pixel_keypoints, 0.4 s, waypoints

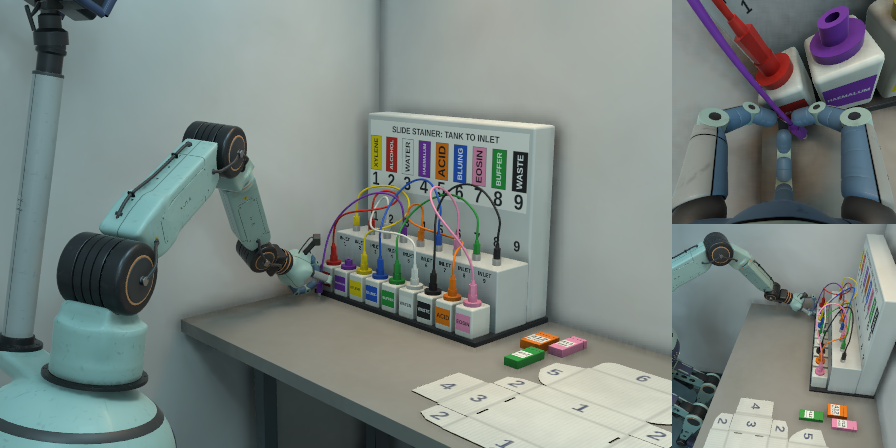R -40 137 2084, 55 30 78, 13 89 -43, 19, tips 0 -17 133, 16 9 133, -15 9 133. Base. Camera 610, 0 -98 -21

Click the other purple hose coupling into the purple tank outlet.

R456563501483573501485589502t500503499i495497498m505498498 B500500500
